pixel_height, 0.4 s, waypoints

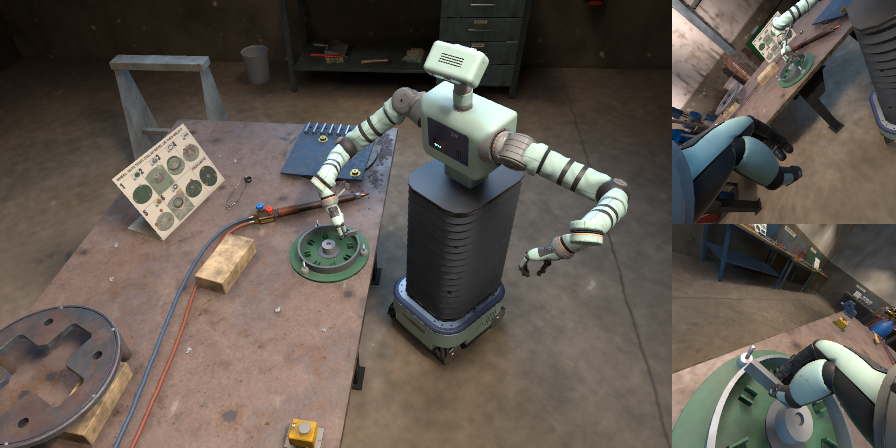R -56 1274 1365, 22 98 3, 14 -1 -99, 3, tips 13 31 104, 17 47 105, 4 47 104. L 491 1119 997, 0 100 0, 98 0 -21, 19, tips 13 -24 104, 18 -56 106, 3 -55 105. Base. Camera 1361, -4 67 74, 100 7 0

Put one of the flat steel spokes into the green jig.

R343234079500500500497t500512496i500491496m500497499 L533271242500500500501t500501500m500500500 B500500500
